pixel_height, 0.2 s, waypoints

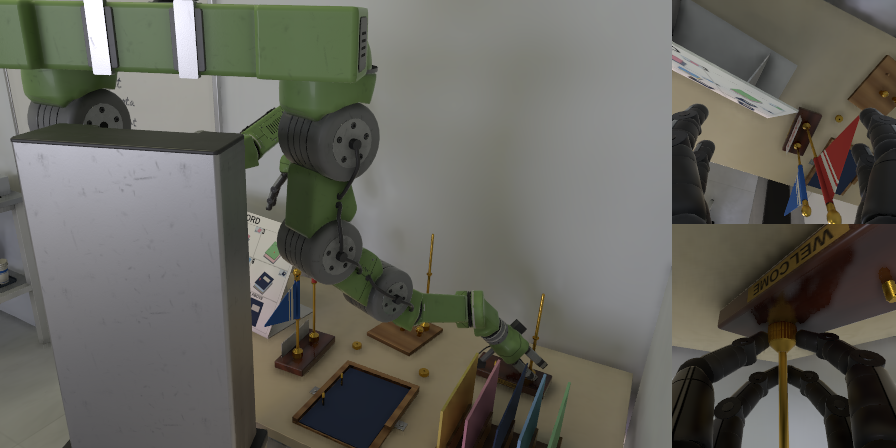R 475 765 1068, 70 69 17, -24 0 97, 19, tips 18 -18 146, 18 16 145, -18 4 146, -18 -5 146. L -91 482 1363, 0 100 0, 98 0 -17, 126, tips 18 74 147, 18 -74 147, -18 -74 147, -18 74 147. Base. Camera 815, 1 36 93, 100 -2 0

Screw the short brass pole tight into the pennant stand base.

R533365051500510500485t501525488i500466481m500464475r500536475 L297205332500500500500 B500500500
